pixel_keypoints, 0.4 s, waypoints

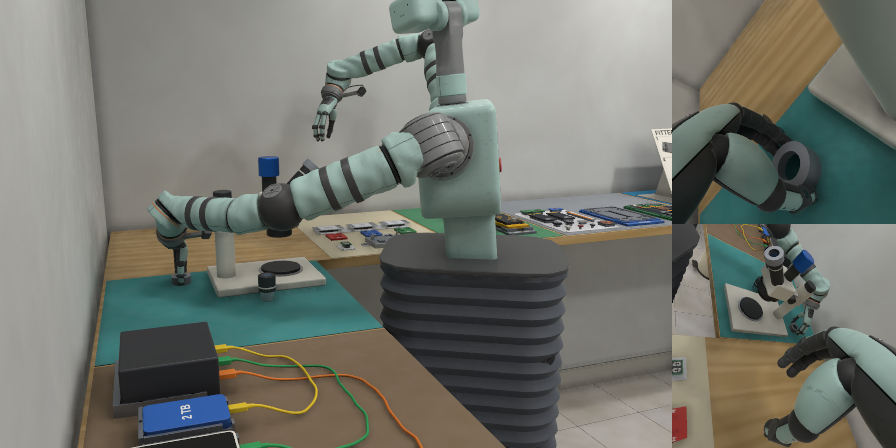R -26 -254 1803, 1 97 23, -50 20 -84, 49, tips 1 11 102, 18 73 106, 3 73 105. L -364 123 1466, 1 97 22, 22 22 -95, 41, tips 13 -12 105, 18 -66 106, 3 -65 105. Base. Camera 464, -1 -97 -23

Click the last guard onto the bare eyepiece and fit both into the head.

R489305500495366498485369502t500500500i500500500m500500500 L343503500345580506346573494t501476495i500515497m500509498 B500500500
